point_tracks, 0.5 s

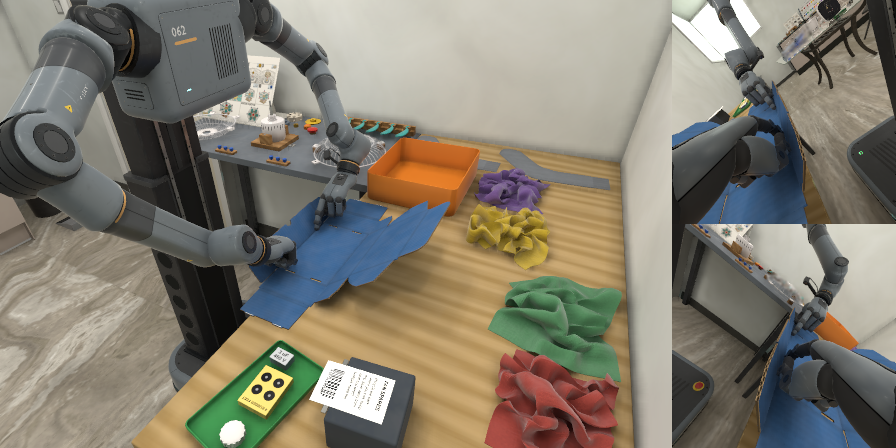R -132 112 985, 13 73 67, 49 -63 60, 0, tips 35 77 94, 30 110 121, 6 41 65, -13 38 59. L -12 -13 1165, -2 90 43, 45 -38 81, 0, tips 35 -77 95, 30 -110 120, 6 -40 65, -13 -38 59. Base. Camera 639, -4 -83 -55
0: (268.0, 234.0, 0.905)
1: (277.5, 272.7, 0.979)
2: (282.2, 266.9, 0.991)
3: (0.035, 0.077, 0.094)
4: (0.030, 0.110, 0.121)
5: (0.006, 0.041, 0.065)
6: (-0.013, 0.038, 0.059)
10: (331.8, 178.4, 1.113)
11: (332.5, 217.1, 1.173)
12: (329.3, 219.7, 1.157)
13: (0.035, -0.077, 0.095)
14: (0.030, -0.110, 0.120)
15: (0.006, -0.040, 0.065)
16: (-0.013, -0.038, 0.059)
base: (0.000, 0.000, 0.000)

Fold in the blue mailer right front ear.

0: (265.1, 212.2, 0.868)
1: (275.2, 254.1, 0.942)
2: (280.2, 248.3, 0.954)
4: (0.030, 0.109, 0.121)
5: (0.006, 0.040, 0.065)
6: (-0.013, 0.038, 0.060)
10: (341.5, 181.3, 1.085)
11: (341.9, 220.3, 1.148)
12: (338.8, 223.2, 1.132)
14: (0.029, -0.110, 0.121)
15: (0.006, -0.040, 0.064)
16: (-0.013, -0.037, 0.059)
